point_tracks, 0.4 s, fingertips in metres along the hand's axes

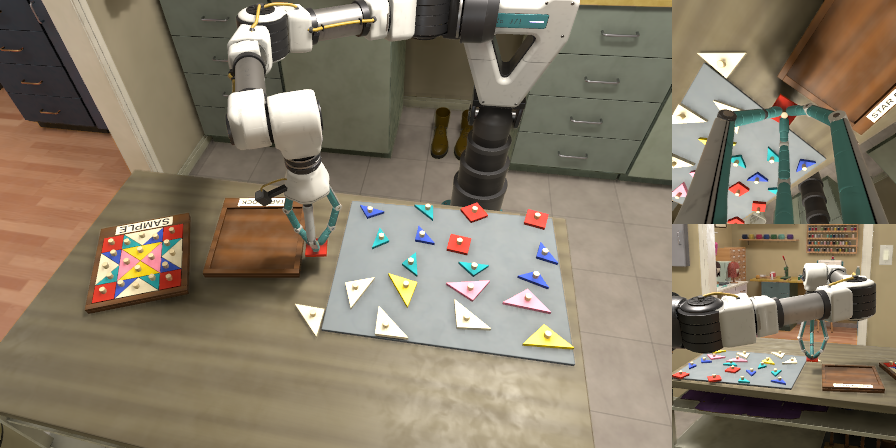R -39 37 913, 7 67 74, -2 -74 67, 7, tips 0 -9 199, 9 5 199, -8 5 199. Base. Camera 758, -7 -67 -73
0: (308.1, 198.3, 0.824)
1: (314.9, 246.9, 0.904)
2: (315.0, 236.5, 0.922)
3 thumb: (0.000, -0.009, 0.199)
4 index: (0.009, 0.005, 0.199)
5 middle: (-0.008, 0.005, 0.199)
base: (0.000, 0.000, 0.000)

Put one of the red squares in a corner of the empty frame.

0: (272.1, 204.1, 0.835)
1: (281.5, 250.5, 0.917)
2: (282.2, 242.8, 0.930)
3 thumb: (0.000, -0.002, 0.196)
4 index: (0.000, 0.000, 0.196)
5 middle: (0.001, 0.000, 0.196)
